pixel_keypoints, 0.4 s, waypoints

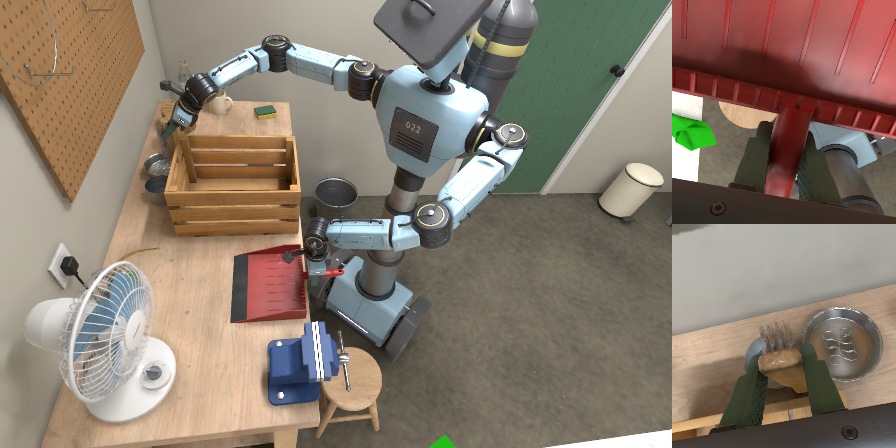R -556 -302 1231, -73 51 45, -12 -74 66, 30. L -71 167 1169, -10 68 73, -13 -73 67, 22. Camera 1851, 11 -68 -73

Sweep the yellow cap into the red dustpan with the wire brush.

R351329504330367511332361496 L479543499476574493477583505
